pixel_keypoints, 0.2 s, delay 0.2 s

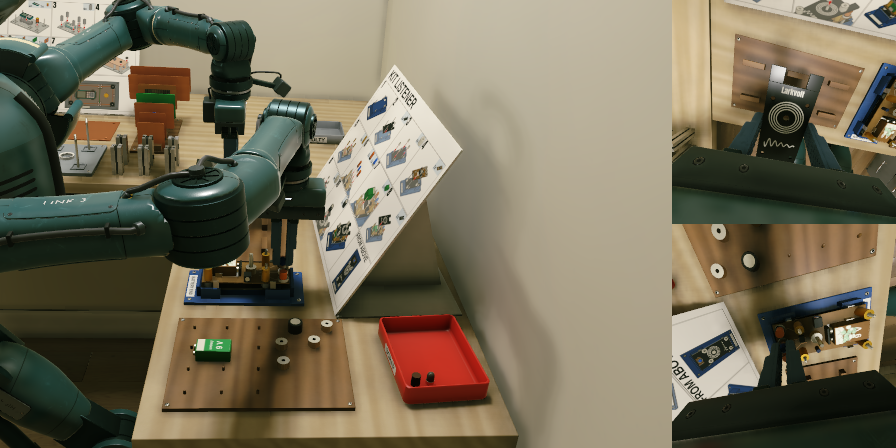R -79 47 1049, -8 88 46, -99 -3 -11, 8. L -179 -104 1202, -7 88 46, 9 47 -88, 57. Base. Camera 584, 7 -89 -46

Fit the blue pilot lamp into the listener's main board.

R450449508453557506439556507 L395308500394421502396397498 B500500500
